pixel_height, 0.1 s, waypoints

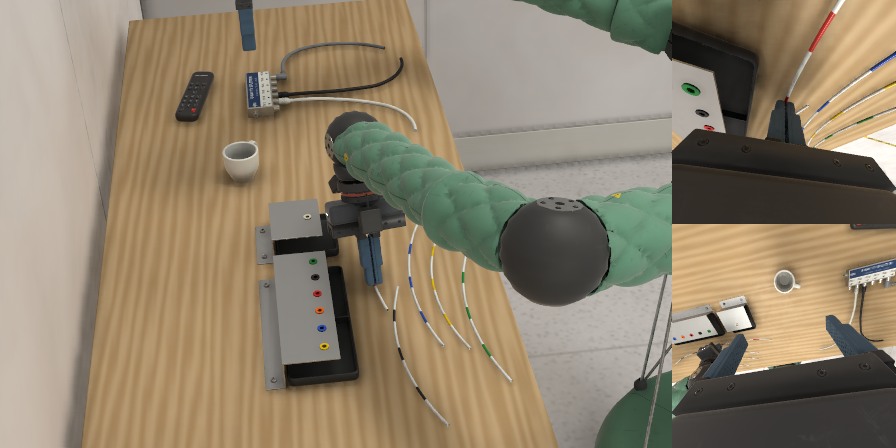R -180 804 1623, 0 100 0, -10 0 100, 110. L 4 1073 1311, 9 92 -38, 98 0 22, 2. Camera 1101, -3 60 80, 100 5 0

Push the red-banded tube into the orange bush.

R247024298500500500500 L373258063516506503498
